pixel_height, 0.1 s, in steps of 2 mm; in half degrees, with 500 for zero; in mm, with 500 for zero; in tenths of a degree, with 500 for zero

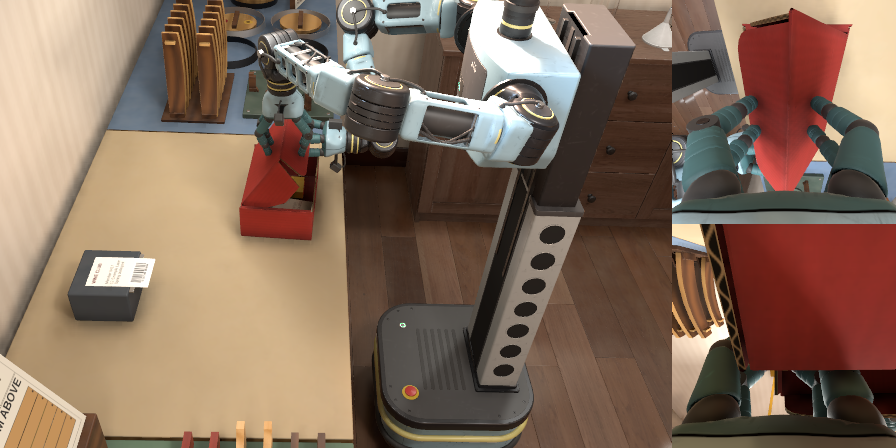R -65 865 1290, -100 1 3, -3 1 -100, 0, tips 18 -14 130, 19 1 129, -19 1 128, -19 -13 130. L -65 801 1165, 5 100 0, -100 5 4, 54, tips 19 35 131, 19 -35 131, -19 -35 131, -19 36 131. Base. Camera 1803, 3 66 75, 100 -5 0

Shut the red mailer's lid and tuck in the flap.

R288136469500500500500t500500500i500500500m500500500r500500500 L284145500500500500496t500500500i500503500m500504500r500499500 B500500500
